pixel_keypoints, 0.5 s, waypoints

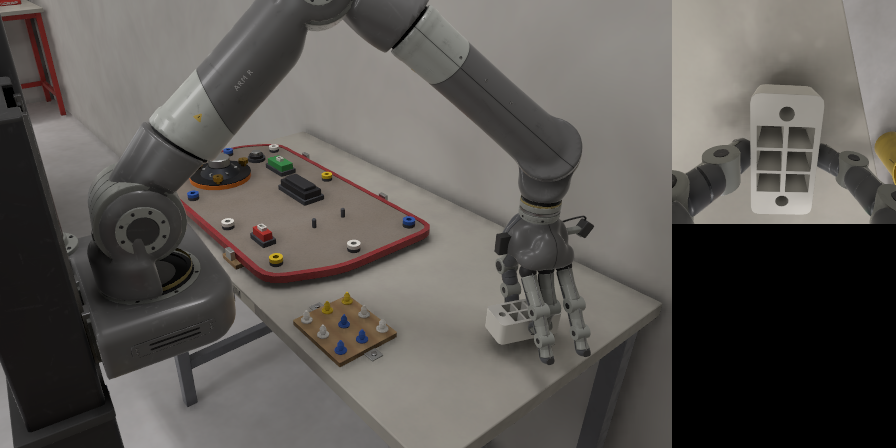R 311 143 952, 3 89 46, 26 44 -86, 47, tips 0 -36 175, 30 112 167, 0 34 178, -30 111 167. Base. Camera 1516, -2 -87 -48

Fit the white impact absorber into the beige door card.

R636480574623560561639582579t500529490i500487507m500456482r500485508 B500500500
